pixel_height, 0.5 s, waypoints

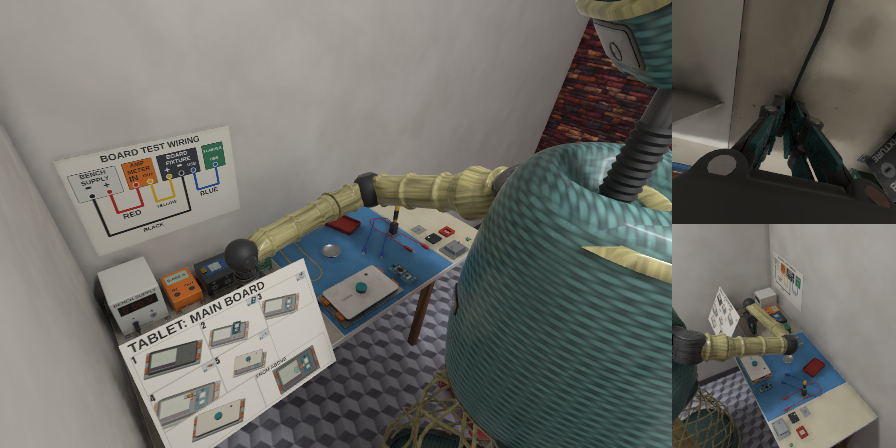R -199 828 681, 7 100 5, -64 1 77, 11. Base. Camera 853, 3 59 81, 100 -4 0

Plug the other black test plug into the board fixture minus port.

R252299064498464500489 B500500500
